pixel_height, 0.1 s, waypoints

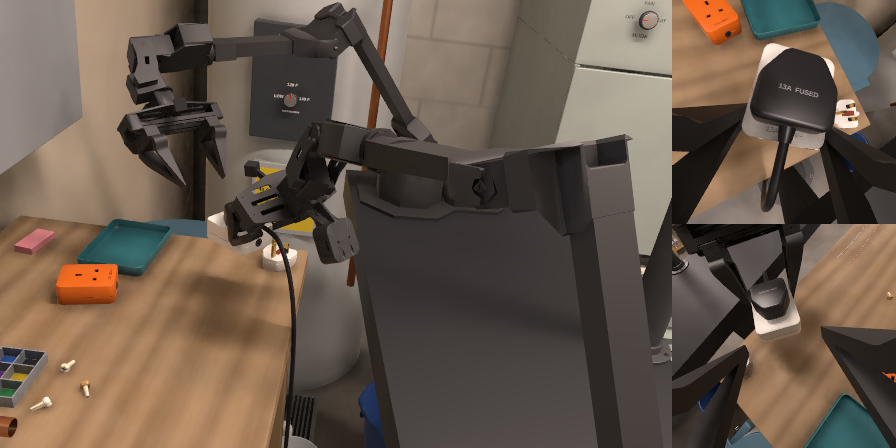R -154 364 842, 53 65 -54, -69 -3 -72, 66. L -70 413 775, -44 82 36, 64 0 77, 59. Camera 527, 5 45 89, 99 -10 0

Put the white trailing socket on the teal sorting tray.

R201180158502497501500 L252232114500503499490
